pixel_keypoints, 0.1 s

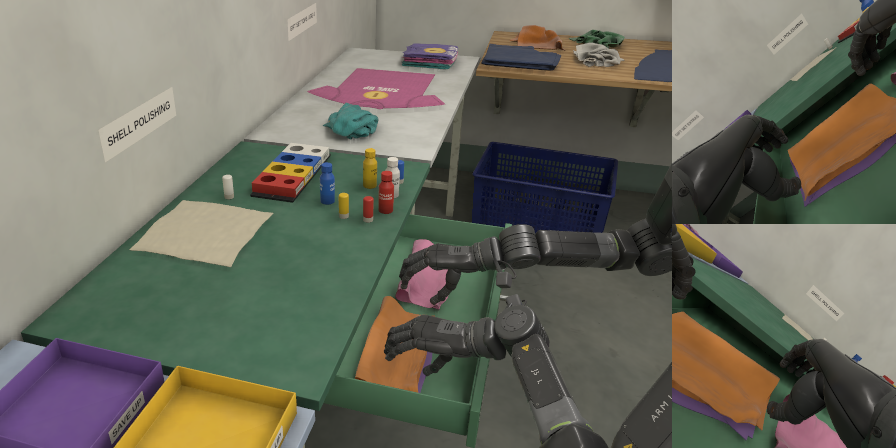R 176 139 1342, -46 71 53, -86 -50 -8, 55, tips 15 11 125, 21 82 126, 4 82 125, -12 82 122, -28 84 109. L 137 242 1164, -41 68 61, 82 56 -9, 55, tips 15 -12 124, 21 -82 126, 4 -82 125, -13 -82 122, -27 -85 109. Base. Camera 1553, -1 -87 -50

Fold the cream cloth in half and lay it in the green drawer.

R615518488597591489568566489t500500500i500500500m500500500r500500500l500500500 L608616486592697487555658487t500501500i500500500m500500500r500501500l500501500 B500500500
